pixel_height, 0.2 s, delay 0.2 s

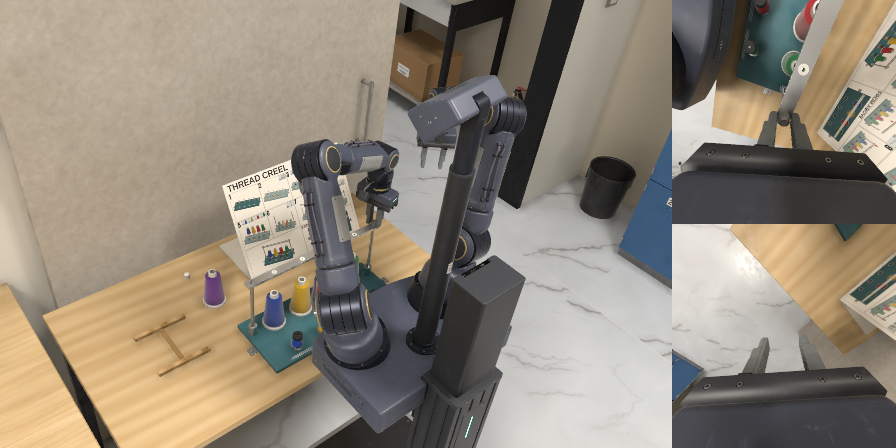R 368 1155 1685, 0 100 0, -100 0 3, 43. L 188 1213 1467, 0 100 0, -80 0 60, 19. Base. Camera 1436, 4 64 77, 100 -7 0

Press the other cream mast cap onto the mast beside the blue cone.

R431163281 L373220223500500500513 B500500500
